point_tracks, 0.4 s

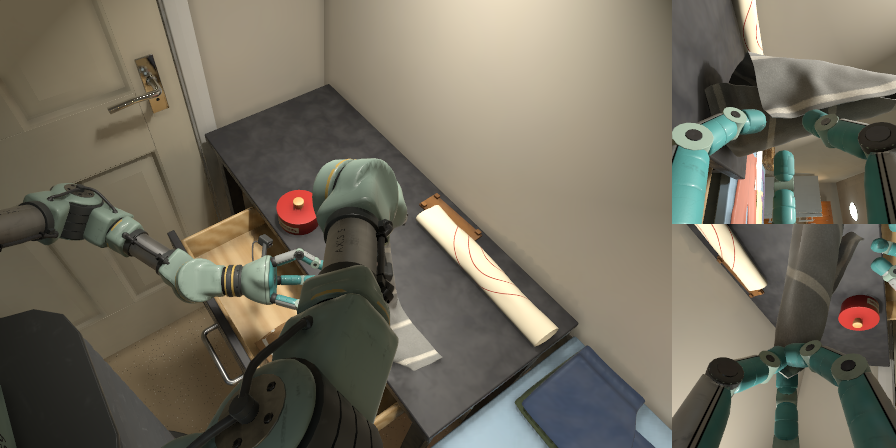R 66 -18 764, 19 5 98, -94 -30 19, 0, tips 0 -3 146, 7 3 145, -8 8 146. L -24 104 924, 100 -1 0, -1 -92 -39, 35, tips 0 26 147, 22 -13 147, -22 -13 147. Base. Camera 1732, 2 -60 -80
0: (368.4, 204.9, 0.646)
1: (384.1, 213.4, 0.762)
2: (371.7, 209.6, 0.765)
3: (0.000, -0.003, 0.146)
4: (0.007, 0.003, 0.145)
5: (-0.008, 0.008, 0.146)
10: (257.7, 279.5, 0.924)
11: (321.8, 265.6, 0.913)
12: (322.5, 291.5, 0.935)
13: (0.000, 0.026, 0.147)
14: (0.022, -0.013, 0.147)
15: (-0.022, -0.013, 0.147)
base: (0.000, 0.000, 0.000)

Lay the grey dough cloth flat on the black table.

0: (368.3, 204.7, 0.646)
1: (393.2, 216.1, 0.759)
2: (362.5, 206.7, 0.768)
3: (0.000, 0.022, 0.128)
4: (-0.021, -0.012, 0.122)
5: (0.020, -0.012, 0.122)
10: (276.6, 280.5, 0.929)
11: (340.4, 265.5, 0.918)
12: (341.1, 291.4, 0.940)
13: (0.000, 0.025, 0.147)
14: (0.021, -0.013, 0.147)
